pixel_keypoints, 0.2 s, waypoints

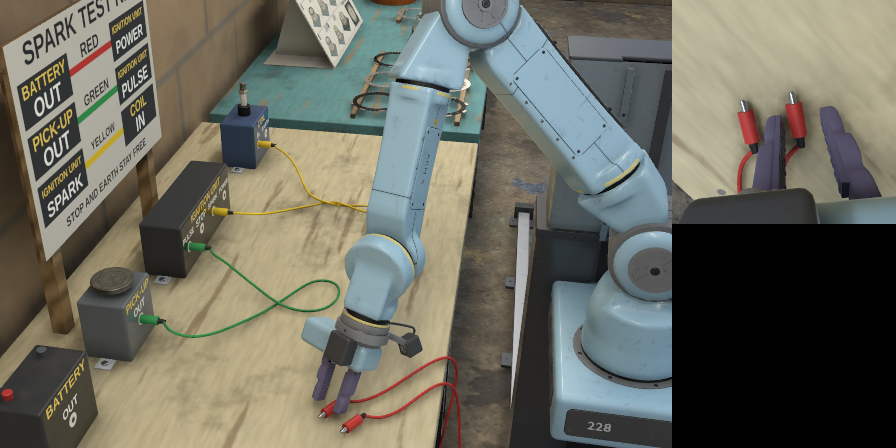R 3 227 1104, -30 94 16, -72 -33 61, 27. Base. Camera 1619, -1 -87 -50

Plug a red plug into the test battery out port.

R530640502515781502489756502 B500500500
